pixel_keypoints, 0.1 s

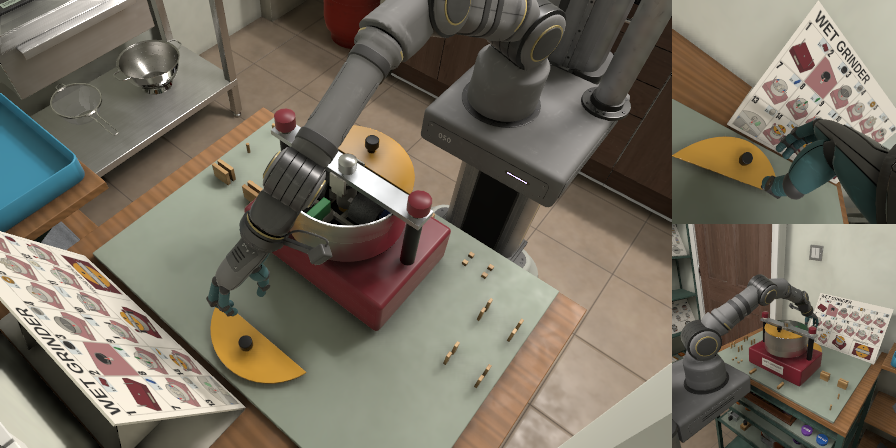R -132 109 782, 2 58 81, -86 43 -28, 35, tips 13 16 105, 20 63 106, 6 63 105. Base. Camera 828, 0 -59 -81

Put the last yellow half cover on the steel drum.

R396600538424649529392666536t500500500m500500500 B500500500
